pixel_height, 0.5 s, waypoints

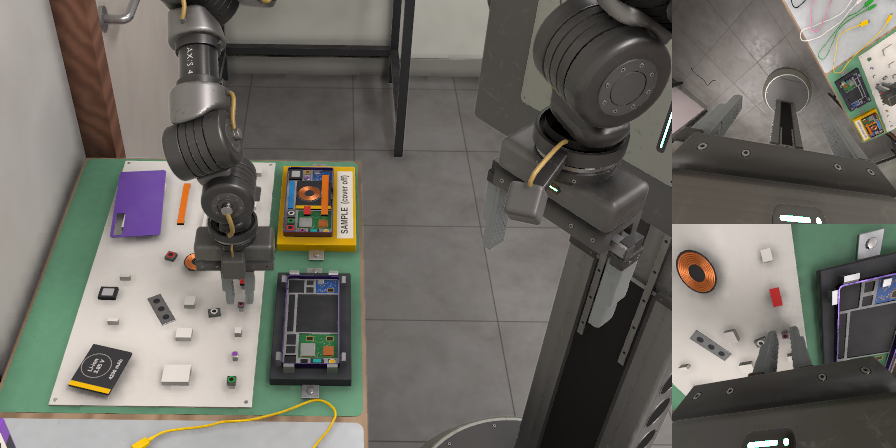R -134 927 872, 0 100 0, 100 0 1, 18. L 189 512 513, 0 100 0, -63 0 77, 110. Base. Camera 957, 1 67 74, 100 -1 0

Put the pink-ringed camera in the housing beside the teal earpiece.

R239297023500500500500 L545270445 B500500501
